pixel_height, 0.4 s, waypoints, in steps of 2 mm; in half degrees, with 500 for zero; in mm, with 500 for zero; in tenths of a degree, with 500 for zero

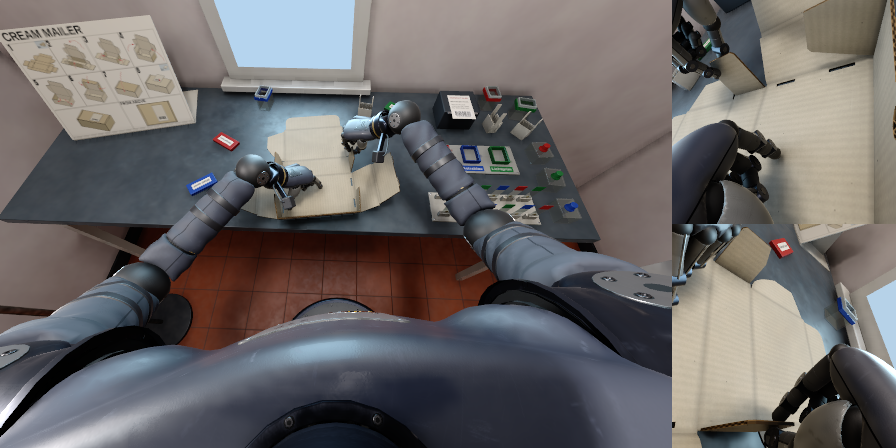R 51 563 525, -2 97 24, -92 -11 39, 0, tips 15 38 125, 16 57 125, 6 44 74, -10 40 66, -21 39 59. L -93 612 387, 1 100 2, -77 2 -64, 72, tips 16 14 121, 16 -102 125, 6 -43 74, -10 -40 66, -21 -39 60. Base. Camera 1385, 0 90 43, 100 0 0

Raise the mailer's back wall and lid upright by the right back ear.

R352150413501500499500t502517493i503483493m500500498r500500497l501500499 L305198378498499501485t503493502i500511502m500500500r500500500l500500500 B500500500
